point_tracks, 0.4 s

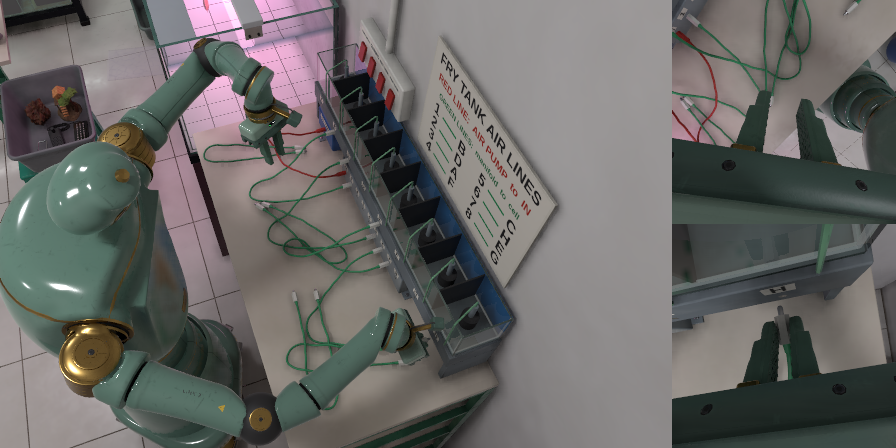R 192 267 1285, 45 28 85, 37 80 -46, 12. L -143 -161 1307, 12 62 77, -65 64 -41, 26. Base. Camera 1351, 2 -53 -85
0: (400.8, 334.2, 1.183)
1: (416.2, 333.9, 1.292)
2: (422.5, 346.7, 1.277)
10: (261.8, 113.5, 1.214)
11: (266.4, 159.4, 1.298)
12: (280.3, 147.6, 1.317)
base: (0.000, 0.000, 0.000)

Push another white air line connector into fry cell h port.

0: (405.6, 333.7, 1.184)
1: (421.8, 336.0, 1.290)
2: (425.7, 344.0, 1.281)
10: (261.9, 113.7, 1.214)
11: (266.5, 159.6, 1.298)
12: (280.4, 147.7, 1.317)
